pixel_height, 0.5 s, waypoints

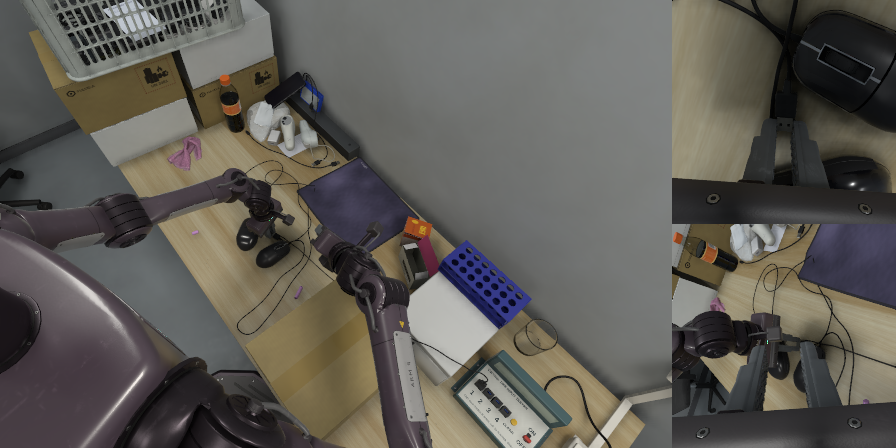R 0 803 464, -30 58 75, 73 65 -21, 26. L -172 1066 619, 4 100 5, -51 6 -86, 11. Base. Camera 1080, 3 85 52, 100 -3 0

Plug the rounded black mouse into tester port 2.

R324233277 L275214119506527475489 B500500500
